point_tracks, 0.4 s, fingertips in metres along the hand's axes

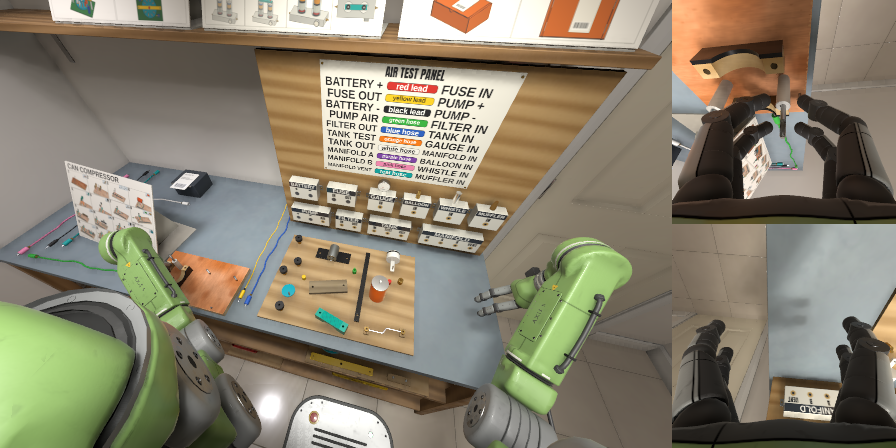R 453 220 602, 8 60 80, -99 -7 15, 126, tips 18 -74 147, 18 74 147, -18 74 147, -18 -74 147. L -586 177 746, -37 50 78, -36 70 -62, 29, tips 18 22 147, 18 -23 147, -18 -21 146, -18 21 147. Base. Camera 744, 0 -67 -74
0: (539.4, 291.2, 0.507)
1: (542.0, 311.6, 0.592)
2: (480.0, 304.8, 0.613)
3 thumb: (0.018, -0.074, 0.147)
4 index: (0.018, 0.074, 0.147)
5 middle: (-0.018, 0.074, 0.147)
6 ring: (-0.018, -0.074, 0.147)
10: (141.5, 264.8, 0.652)
11: (145.1, 284.8, 0.731)
12: (158.1, 272.0, 0.761)
13 thumb: (0.018, 0.022, 0.147)
14 index: (0.018, -0.023, 0.147)
15 middle: (-0.018, -0.021, 0.146)
16 ring: (-0.018, 0.021, 0.147)
base: (0.000, 0.000, 0.000)

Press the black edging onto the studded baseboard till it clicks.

0: (539.4, 291.2, 0.507)
1: (542.1, 311.6, 0.592)
2: (480.0, 304.8, 0.613)
10: (133.0, 250.1, 0.606)
11: (138.6, 273.2, 0.685)
12: (151.9, 259.9, 0.715)
14 index: (0.018, -0.022, 0.147)
15 middle: (-0.018, -0.022, 0.146)
16 ring: (-0.018, 0.021, 0.146)
